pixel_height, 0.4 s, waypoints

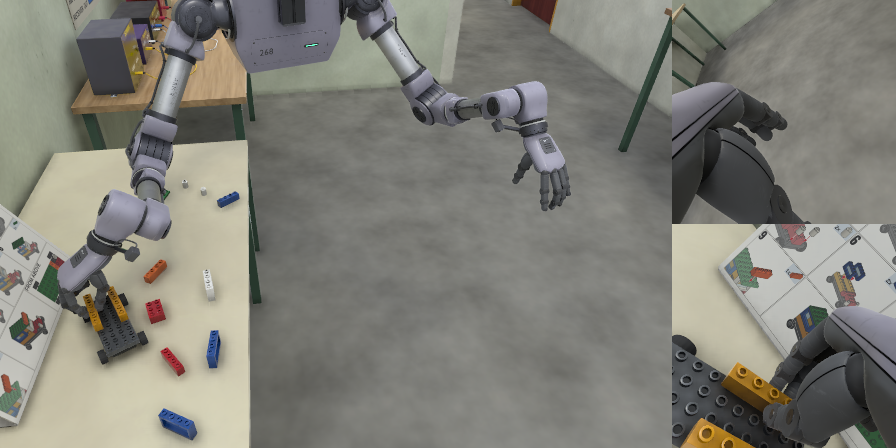R -507 788 712, -4 100 -5, -82 -6 -57, 9, tips 16 34 124, 21 58 126, 5 58 125, -12 43 55, -28 40 51. L 473 712 1015, 0 100 0, -40 0 92, 96, tips 15 12 123, 26 -105 124, 5 -106 125, -16 -106 122, -40 -102 103. Base. Camera 846, 0 62 78, 100 0 0

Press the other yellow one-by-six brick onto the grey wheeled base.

R091308055501500501491t503530487i499482493m500488494r500500500l500499500 L531191134 B500500500
